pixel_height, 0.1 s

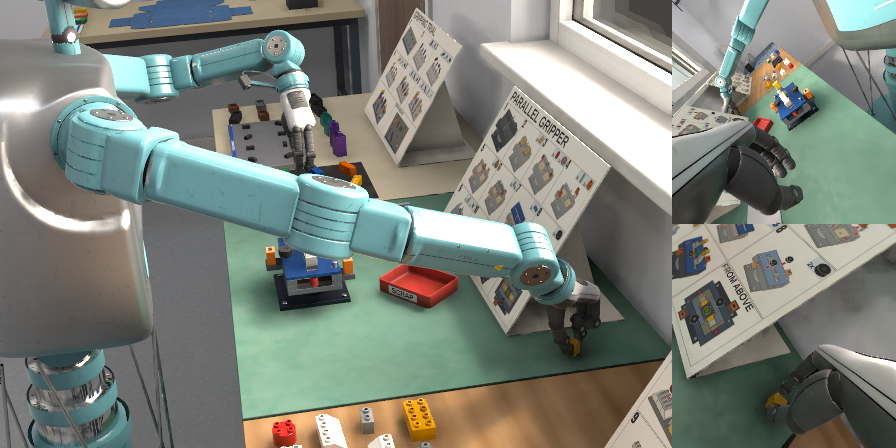R 302 752 1151, 4 100 3, 81 -5 58, 1, tips 15 35 124, 16 58 125, 6 44 72. L -110 641 1664, 0 100 1, -34 -1 94, 20, tips 15 -29 124, 24 -64 126, 6 -65 125. Base. Camera 773, -3 42 91, 100 6 0

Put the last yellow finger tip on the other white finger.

R572330040500500500499t502516494i502485494m500500497 L299161132500500500501t500500500i500500500m500500500 B500500500
